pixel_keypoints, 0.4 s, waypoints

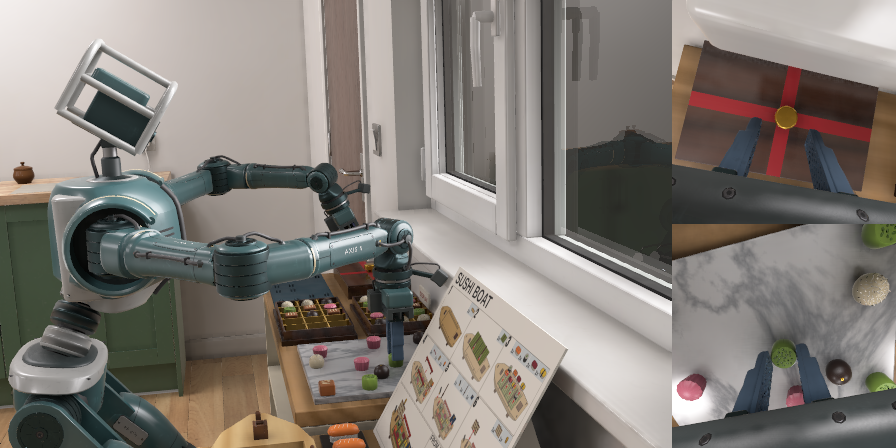R 106 226 1563, 5 98 18, 15 17 -97, 26. L 62 67 2180, 46 86 22, 14 17 -97, 46. Base. Camera 544, -5 -98 -18

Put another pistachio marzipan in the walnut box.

R555580499555672498560683501 L502476500526542500522534500 B500500500
